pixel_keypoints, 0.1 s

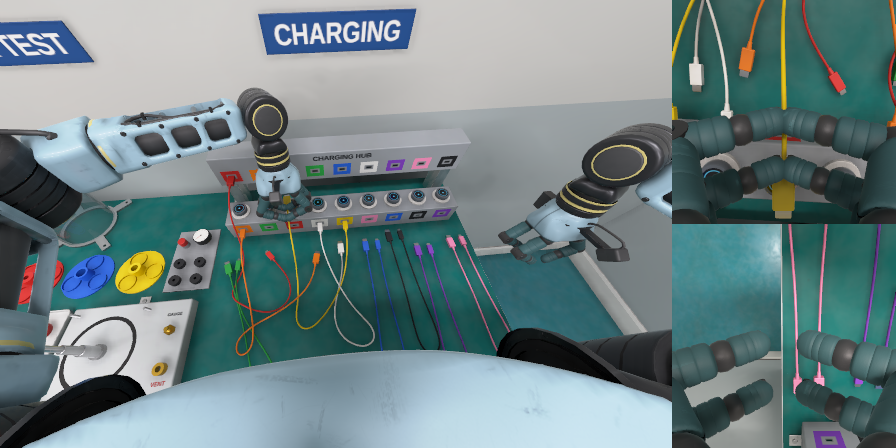R 380 65 447, 2 69 72, -99 9 -5, 14, tips 19 -15 109, 19 15 109, -19 15 109, -19 -15 109. L -108 -14 507, 4 73 69, -99 13 -8, 0, tips 19 4 108, 19 -5 108, -19 -6 109, -19 6 109. Base. Head -6 57. Camera 1331, 0 -54 -84

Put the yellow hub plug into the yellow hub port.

R732481500697545500679548500t500500500i500500500m500500500r500500500 L440392512447467511456466510t500490491i500516485m500517484r500483484 B500500500
